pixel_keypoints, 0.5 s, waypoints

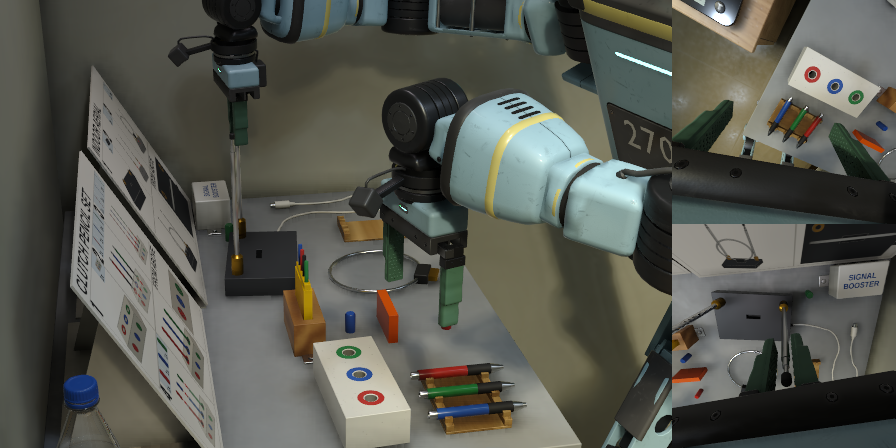R -152 -140 1748, 1 91 42, -31 -40 86, 17. L 95 76 1259, 0 91 41, -45 -37 82, 110. Base. Camera 795, 0 -91 -41

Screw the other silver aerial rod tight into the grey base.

R400255501415365509392365493 L586452500 B500500500
